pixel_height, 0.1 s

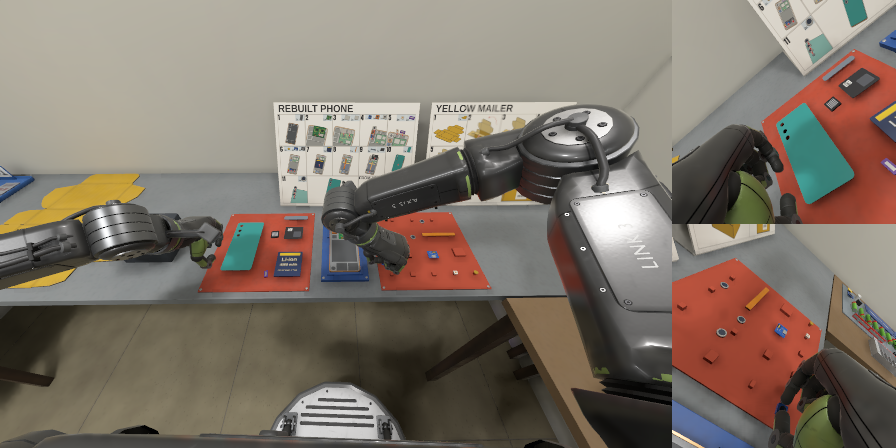R 118 461 304, 2 100 0, 100 -2 1, 1, tips 17 34 106, 19 57 108, 7 44 69, -10 41 61, -21 39 55. L -278 424 308, 0 100 0, 2 0 -100, 13, tips 17 -27 107, 17 -67 108, 6 -43 74, -10 -40 66, -21 -39 60. Base. Camera 487, 0 73 69, 100 0 0

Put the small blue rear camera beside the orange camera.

R362249030500501500499t500501498i500498499m500500500r500499500l501499501 L215252062500500500501t500500500i501500500m500500500r500500500l500500500 B500500500
